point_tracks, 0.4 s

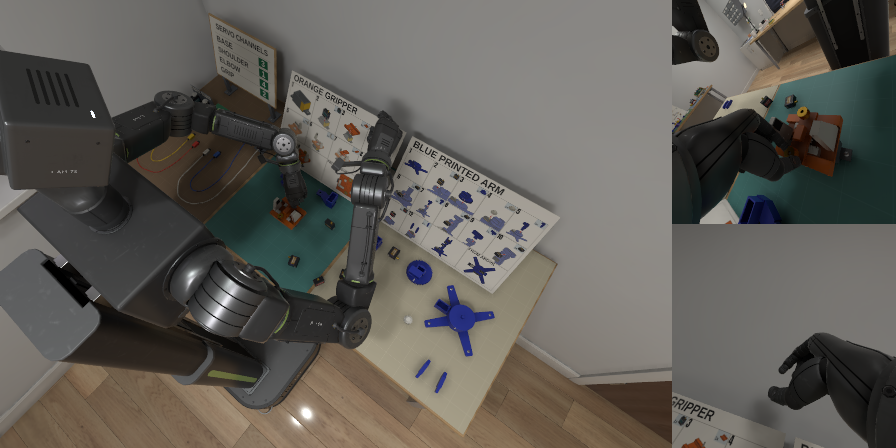R 96 -240 842, -4 -52 85, 45 -77 -45, 11, tips 13 23 104, 13 56 105, 6 36 62, -9 33 56, -18 34 49. L -132 -69 1119, 3 43 90, -21 -88 43, 3, tips 17 -28 104, 13 -51 105, 6 -37 53, -8 -36 47, -18 -35 43. Base. Camera 1049, -4 -43 -90
0: (383.3, 138.3, 0.740)
1: (372.4, 127.9, 0.849)
2: (378.9, 116.2, 0.835)
3: (0.013, 0.023, 0.104)
4: (0.013, 0.056, 0.105)
5: (0.006, 0.036, 0.062)
6: (-0.009, 0.033, 0.056)
7: (-0.018, 0.034, 0.049)
10: (287.4, 180.6, 1.011)
11: (292.6, 198.1, 1.124)
12: (293.8, 204.4, 1.114)
13: (0.017, -0.028, 0.104)
14: (0.013, -0.051, 0.105)
15: (0.006, -0.037, 0.053)
16: (-0.008, -0.036, 0.047)
17: (-0.018, -0.035, 0.043)
base: (0.000, 0.000, 0.000)

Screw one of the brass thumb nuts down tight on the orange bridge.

0: (383.1, 138.3, 0.740)
1: (372.3, 127.8, 0.849)
2: (378.8, 116.2, 0.835)
5: (0.005, 0.036, 0.061)
6: (-0.009, 0.034, 0.055)
10: (287.4, 180.7, 1.011)
11: (292.4, 196.9, 1.126)
12: (294.0, 205.6, 1.112)
13: (0.016, -0.021, 0.104)
14: (0.013, -0.058, 0.105)
15: (0.006, -0.037, 0.054)
16: (-0.008, -0.035, 0.048)
